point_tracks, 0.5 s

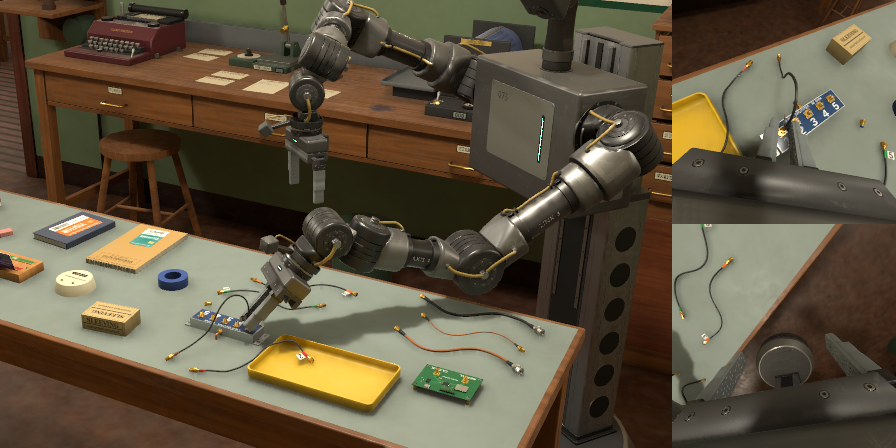R -63 -77 1923, -2 92 40, -45 -36 82, 110. L -153 170 1635, -66 74 9, -32 -39 86, 15. Camera 849, 2 -92 -40
0: (305.3, 131.7, 1.875)
1: (318.4, 197.0, 1.870)
2: (292.3, 176.4, 1.976)
10: (293.5, 268.8, 1.624)
11: (246.7, 313.8, 1.650)
12: (251.4, 323.3, 1.619)

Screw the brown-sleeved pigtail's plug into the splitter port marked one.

0: (305.2, 131.7, 1.875)
1: (318.3, 197.1, 1.870)
2: (292.3, 176.5, 1.977)
10: (272.6, 257.1, 1.668)
11: (240.1, 316.0, 1.644)
12: (256.7, 321.1, 1.629)
